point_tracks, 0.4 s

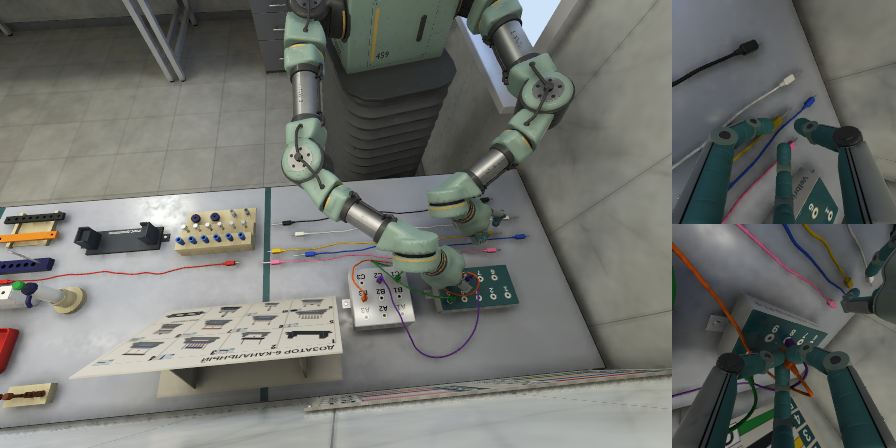R 288 125 710, 61 33 72, 78 -36 -51, 4, tips 0 -8 142, 11 4 143, -10 3 143. L 405 7 805, 70 24 67, 70 -41 -59, 28, tips 0 22 147, 19 -11 147, -19 -11 147. Base. Camera 777, 0 -45 -89
0: (437.6, 264.2, 0.624)
1: (451.2, 277.1, 0.716)
2: (461.3, 274.3, 0.703)
3: (0.000, -0.008, 0.142)
4: (0.011, 0.004, 0.143)
5: (-0.010, 0.003, 0.143)
10: (467.3, 214.0, 0.725)
11: (494.3, 221.9, 0.791)
12: (476.6, 229.0, 0.820)
13: (0.000, 0.022, 0.147)
14: (0.019, -0.011, 0.147)
15: (-0.019, -0.011, 0.147)
base: (0.000, 0.000, 0.000)

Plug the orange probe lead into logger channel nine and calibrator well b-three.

0: (433.6, 266.1, 0.632)
1: (445.8, 279.1, 0.726)
2: (459.4, 275.4, 0.710)
3: (0.001, -0.008, 0.142)
4: (-0.019, 0.000, 0.122)
5: (0.018, 0.000, 0.125)
10: (467.2, 214.0, 0.725)
11: (494.3, 221.9, 0.791)
12: (476.5, 229.0, 0.820)
14: (0.020, -0.012, 0.147)
